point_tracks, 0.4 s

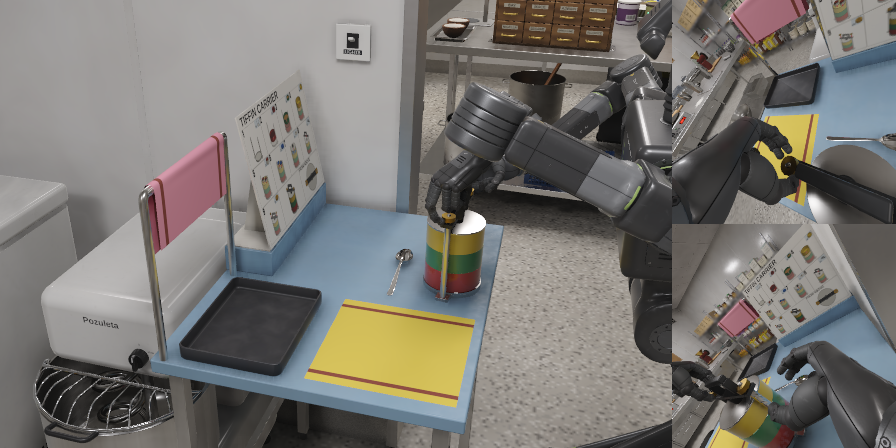R 316 -87 1620, -40 59 -70, -91 -19 37, 40, tips 15 20 124, 24 75 125, 6 74 125, -10 41 66, -21 39 59. L 221 -18 1418, 0 89 45, 92 -18 35, 30, tips 15 -24 124, 24 -69 126, 7 -69 125, -10 -40 66, -21 -39 59. Base. Camera 1642, 0 -89 -45
0: (489.5, 156.4, 1.704)
1: (489.1, 186.6, 1.609)
2: (462.9, 182.2, 1.631)
3: (0.015, 0.020, 0.124)
4: (0.024, 0.075, 0.125)
5: (0.006, 0.074, 0.125)
6: (-0.010, 0.041, 0.066)
7: (-0.021, 0.039, 0.059)
10: (451.7, 157.0, 1.364)
11: (458.4, 211.9, 1.427)
12: (436.5, 216.3, 1.409)
13: (0.015, -0.024, 0.124)
14: (0.024, -0.069, 0.126)
15: (0.007, -0.069, 0.125)
16: (-0.010, -0.040, 0.066)
17: (-0.021, -0.039, 0.059)
base: (0.000, 0.000, 0.000)

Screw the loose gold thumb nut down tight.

0: (489.5, 156.4, 1.704)
1: (489.1, 186.6, 1.609)
2: (462.8, 182.2, 1.631)
6: (-0.010, 0.041, 0.065)
10: (451.6, 157.0, 1.364)
11: (456.5, 212.3, 1.425)
12: (438.4, 215.9, 1.411)
14: (0.023, -0.059, 0.126)
15: (0.007, -0.060, 0.125)
